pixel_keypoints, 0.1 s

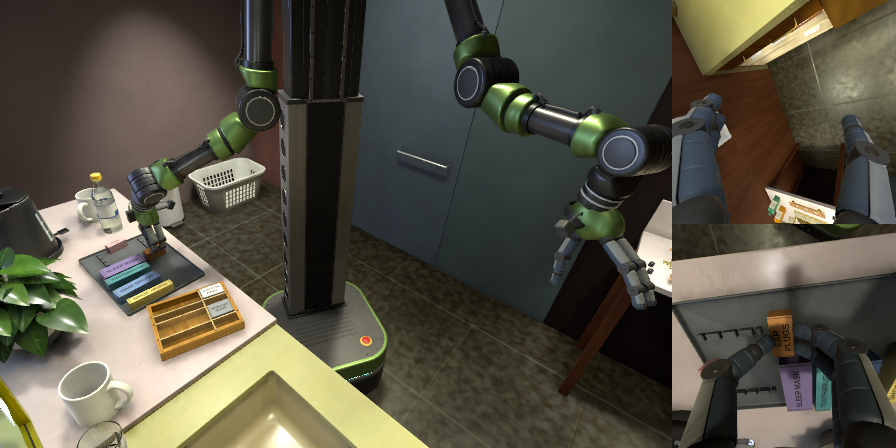R -541 63 1082, -5 84 54, 74 40 -54, 19, tips 0 -19 146, 12 18 146, -12 18 146. L 446 108 628, 12 99 11, -33 -6 94, 126, tips 0 75 145, 12 -74 147, -12 -74 147. Base. Camera 711, 6 -84 -54

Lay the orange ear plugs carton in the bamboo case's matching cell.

R309479501314526503322536499t500499500i500500500m500500500 L753490500718580500804608500 B500500500
